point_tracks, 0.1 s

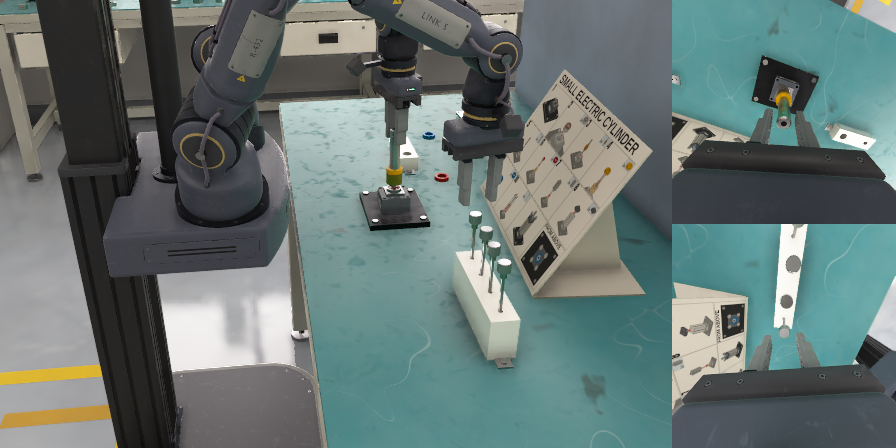R 218 -45 1111, 1 88 48, -95 16 -26, 35. L 114 -171 1381, 1 88 48, -35 -45 82, 32. Base. Camera 680, -1 -88 -48
0: (483.7, 119.7, 1.053)
1: (492.8, 190.9, 1.118)
2: (460.7, 196.2, 1.104)
10: (396.5, 72.3, 1.324)
11: (389.1, 129.0, 1.403)
12: (400.6, 138.4, 1.360)
base: (0.000, 0.000, 0.000)

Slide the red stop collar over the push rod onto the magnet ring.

10: (396.5, 70.3, 1.322)
11: (389.1, 127.2, 1.401)
12: (400.6, 136.5, 1.358)
